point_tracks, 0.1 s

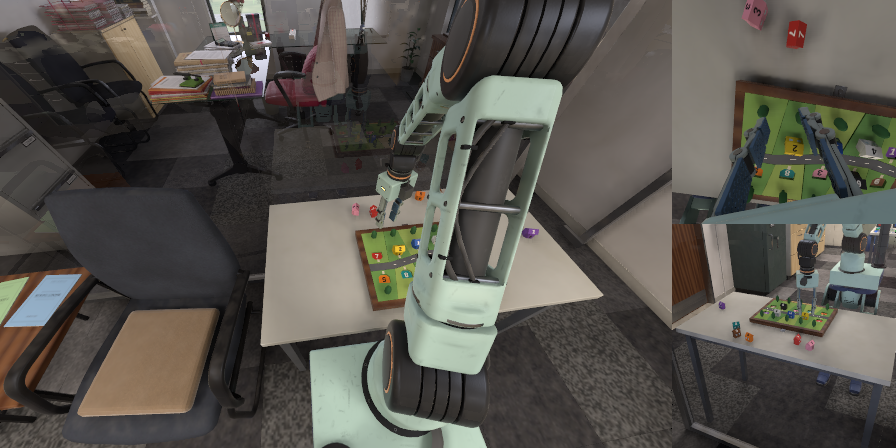R 167 -18 766, -1 64 77, 84 -41 35, 46. Base. Camera 1412, 0 -64 -77
0: (393.1, 190.1, 0.674)
1: (378.1, 221.6, 0.755)
2: (393.4, 213.5, 0.778)
base: (0.000, 0.000, 0.000)

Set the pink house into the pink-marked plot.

0: (381.0, 180.9, 0.705)
1: (369.9, 213.6, 0.781)
2: (380.7, 202.9, 0.813)
